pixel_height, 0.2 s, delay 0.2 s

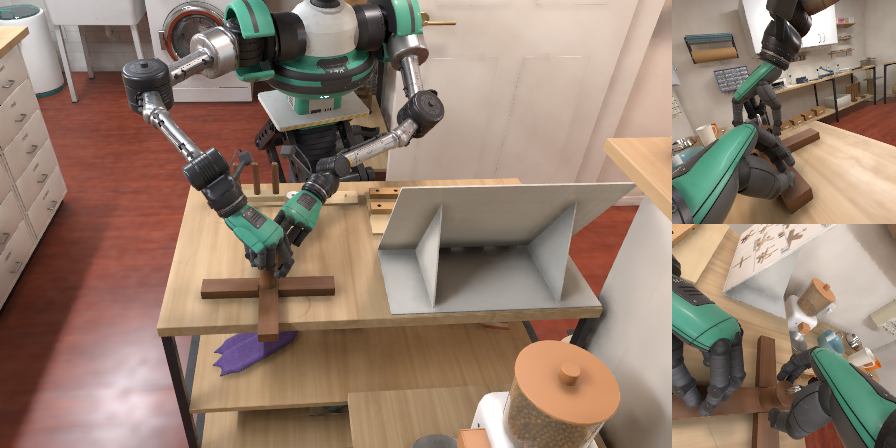R -113 691 773, -1 100 1, 92 2 -39, 38, tips 14 20 124, 23 73 125, 6 74 125, -10 40 66, -22 39 59. L -120 719 870, -54 78 -30, 12 43 89, 4, tips 15 -38 125, 24 -57 125, 6 -57 125, -10 -40 66, -22 -39 59. Base. Camera 757, 2 61 80, 100 -3 0

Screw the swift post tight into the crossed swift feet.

R266265066500417498501t500500500i500500500m500500500r500500500l501499501 L269247029501500499515t494515502i500501500m500500500r500500500l500500500 B500500500
